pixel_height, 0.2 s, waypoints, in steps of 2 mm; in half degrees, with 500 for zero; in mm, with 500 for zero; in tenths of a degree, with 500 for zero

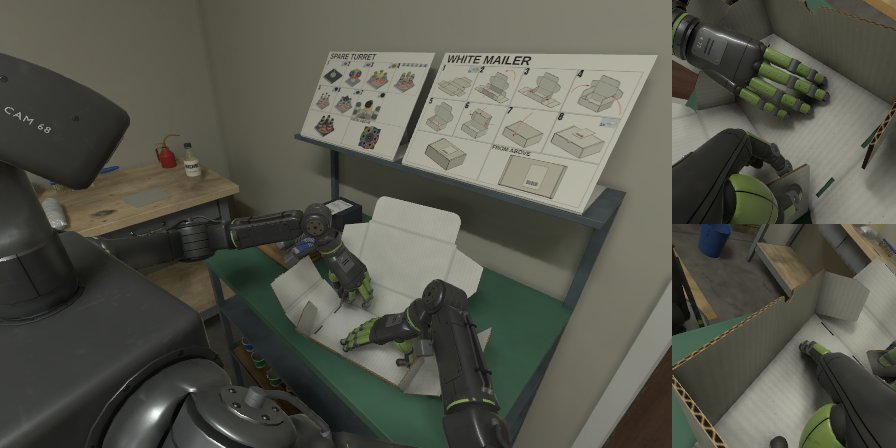R 106 625 495, 6 100 -1, -92 6 39, 96, tips 16 20 106, 25 141 100, 8 154 102, -17 143 100, -37 122 87. L 13 565 659, -3 92 39, -74 -28 61, 21, tips 24 -47 120, 24 -59 122, 4 -106 126, -12 -107 122, -28 -83 109. Base. Camera 1501, -1 48 88, 100 1 0

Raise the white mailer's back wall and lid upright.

R387366432497501497499t500498501i500500500m495494507r500500500l500500500 L341301457507499506485t500476486i497518492m500500500r500500500l500501500 B500500500
